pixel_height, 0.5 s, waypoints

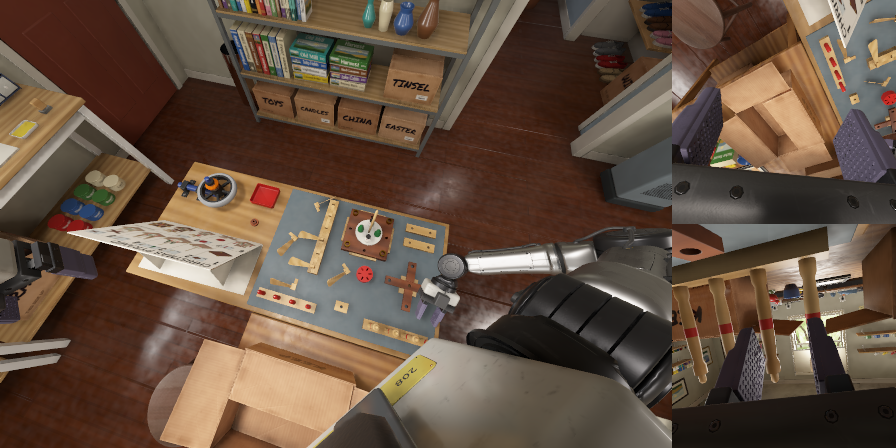R 273 728 -5, -38 49 -79, 90 2 -43, 38. L -416 331 37, 0 100 0, 82 0 57, 94. Base. Head -35 68. Camera 833, 0 93 38, 100 0 0

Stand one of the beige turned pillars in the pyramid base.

R431326106501481498500 L044286502 B500500500
